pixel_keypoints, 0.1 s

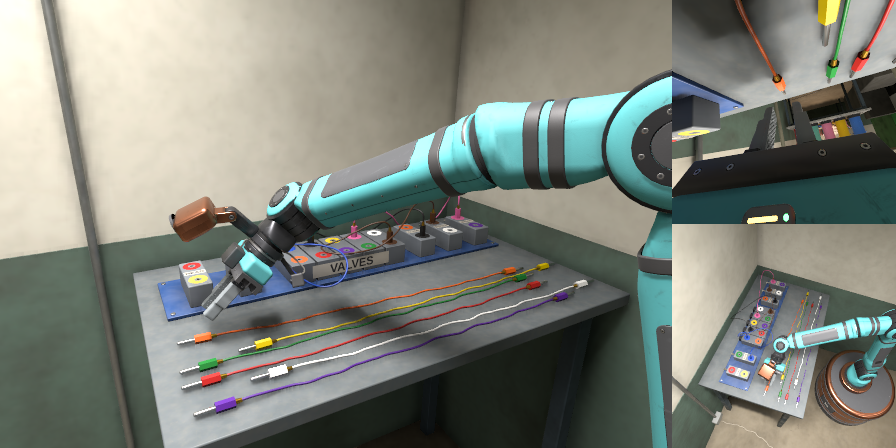R -217 145 775, -66 75 -4, 36 27 -89, 24. Base. Camera 452, 0 -95 -32

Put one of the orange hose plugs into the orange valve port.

R420552503372621500376638502 B500500500
